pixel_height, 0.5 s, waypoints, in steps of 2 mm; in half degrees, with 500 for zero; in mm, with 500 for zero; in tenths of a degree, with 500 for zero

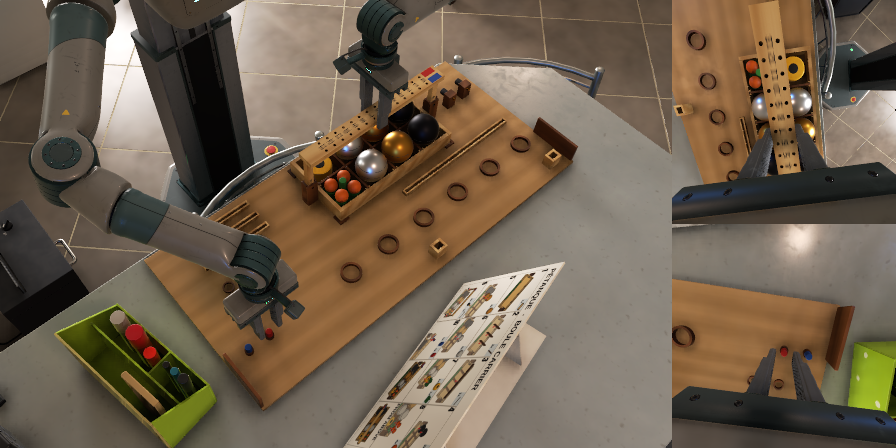R -133 1218 524, 0 100 0, -76 0 -65, 30. L 80 1121 966, 0 100 1, -65 0 76, 40. Base. Camera 2181, 0 85 53, 100 0 0

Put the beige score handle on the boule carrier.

L373118523500500500489 B500500500
